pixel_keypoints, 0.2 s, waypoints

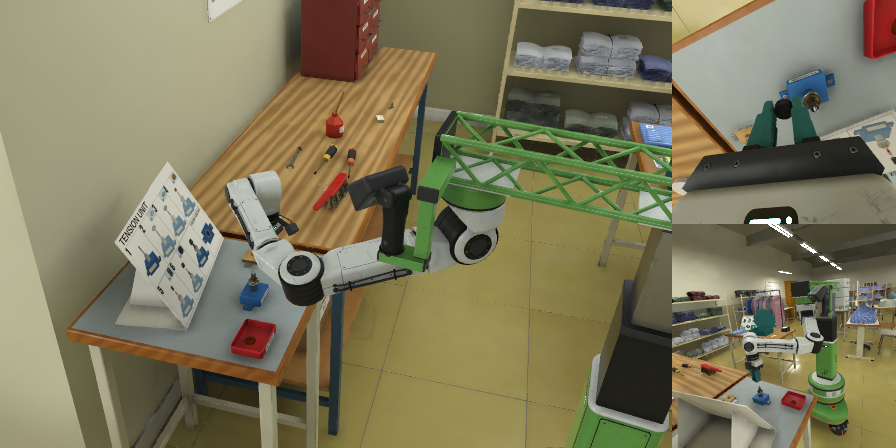R -186 94 1798, -3 84 54, -42 48 -77, 24. Base. Camera 1171, 3 -84 -54

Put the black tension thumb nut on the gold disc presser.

R422496489421546487426557491 B500500500
